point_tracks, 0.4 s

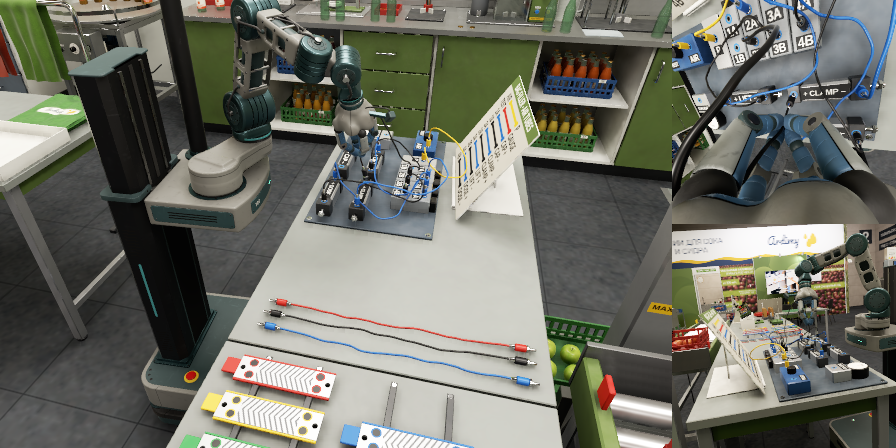R 63 -202 1255, 16 56 81, -92 39 -9, 3, tips 0 -12 159, 11 0 160, 0 11 160, -8 0 160. Base. Camera 1584, -1 -81 -59
0: (352.7, 113.8, 1.158)
1: (362.3, 145.9, 1.256)
2: (354.4, 149.2, 1.254)
3: (0.000, -0.012, 0.159)
4: (0.011, 0.000, 0.160)
5: (0.000, 0.011, 0.160)
6: (-0.008, 0.000, 0.160)
base: (0.000, 0.000, 0.000)

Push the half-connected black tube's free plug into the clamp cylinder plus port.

0: (352.7, 113.7, 1.158)
1: (361.8, 146.1, 1.256)
2: (355.0, 148.9, 1.254)
3: (0.000, 0.002, 0.151)
4: (-0.012, 0.000, 0.147)
5: (0.000, -0.010, 0.148)
6: (0.014, 0.000, 0.147)
